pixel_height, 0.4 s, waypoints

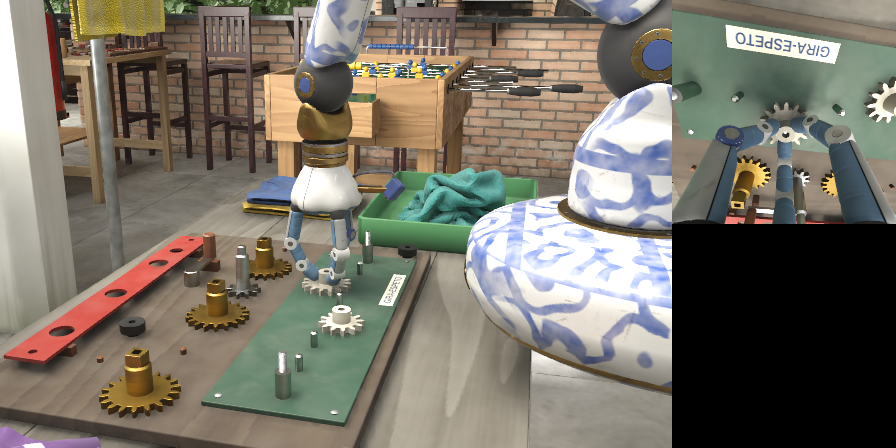R -11 350 905, 2 100 0, -60 1 -80, 15, tips 0 -14 146, 15 8 147, -14 9 146. Base. Camera 397, 0 30 95, 100 0 0

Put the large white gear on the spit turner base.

R326270046500500500506t500497500i504502500m497502501 B500500500
